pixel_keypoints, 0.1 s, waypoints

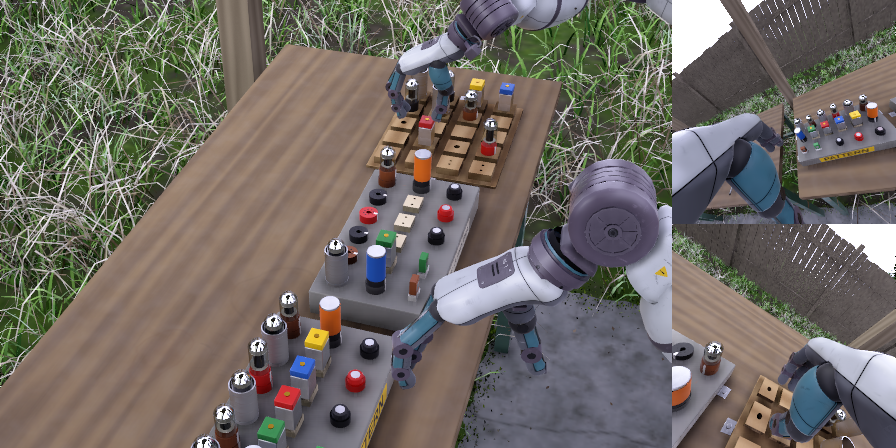R 166 -227 1856, 1 79 61, -93 -21 30, 48, tips 21 24 153, 33 92 155, 9 92 154. L 150 154 1034, 2 79 61, 100 -2 -1, 119, tips 22 14 152, 30 -130 154, 6 -130 154. Base. Camera 1062, -2 -79 -61

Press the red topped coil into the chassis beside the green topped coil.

R592246527603328527574321525t500501499i501500500m500501500 L641582501696703501571707501 B500500500
